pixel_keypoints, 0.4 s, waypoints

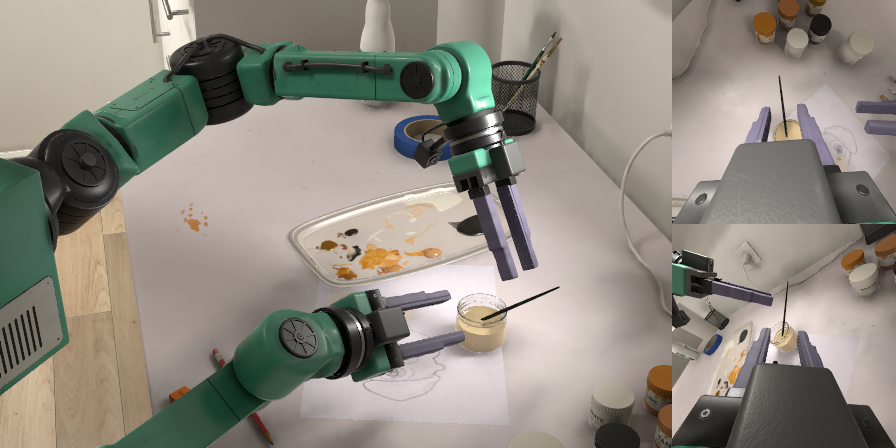R 116 101 1130, 73 -8 68, 31 92 -22, 34. L 206 45 1200, 31 95 3, -65 24 -72, 34. Camera 791, -1 -85 -53

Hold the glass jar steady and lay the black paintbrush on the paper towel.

R527666500 L659458503679618503703597503
